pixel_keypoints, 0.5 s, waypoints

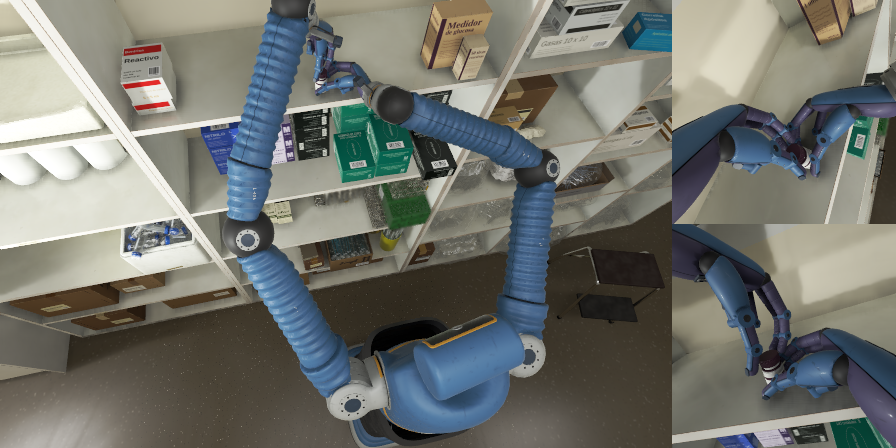R -38 -377 978, -89 2 46, 15 -93 34, 29, tips 15 22 145, 24 66 142, 6 65 142, -9 36 58. L -41 -401 938, -3 51 86, -37 79 -48, 36, tips 13 -17 145, 24 -68 143, 6 -67 143, -9 -34 60. Camera 2400, 2 -45 -89

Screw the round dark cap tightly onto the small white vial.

R527279502485299503487285499t501516499i499490497m500491496r500499500 L483202500488276504481262498t502493500i500507500m500506500r500502510
